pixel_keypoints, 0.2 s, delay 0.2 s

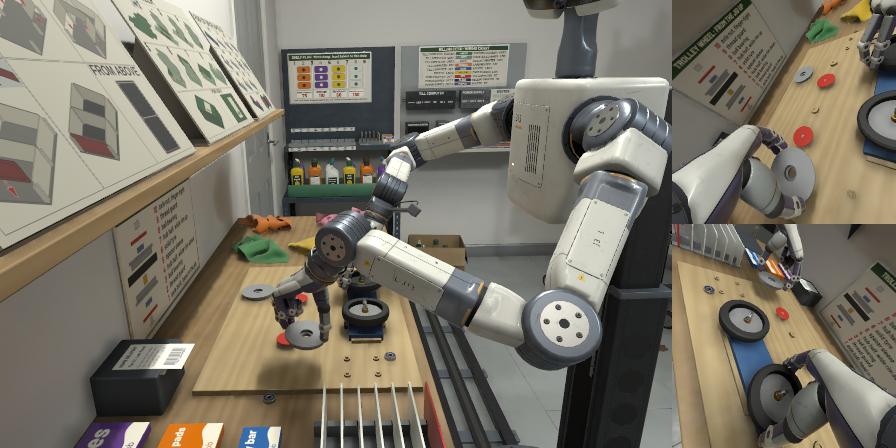R 62 127 1141, 3 95 30, -80 20 -57, 95, tips 15 -7 124, 24 104 125, 6 102 125, -10 42 56, -22 41 51. L -55 188 863, 3 96 29, 79 16 -60, 71, tips 15 -5 125, 23 -91 125, 6 -91 125, -10 -41 58, -21 -40 52. Base. Camera 522, -2 -96 -29

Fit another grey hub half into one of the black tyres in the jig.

R524507500540569496508585504t501515503i499493502m500494501r500500500l501500500 L496529561516624562481608555t500499500i501503500m500503501r500501506l500501506 B500500500
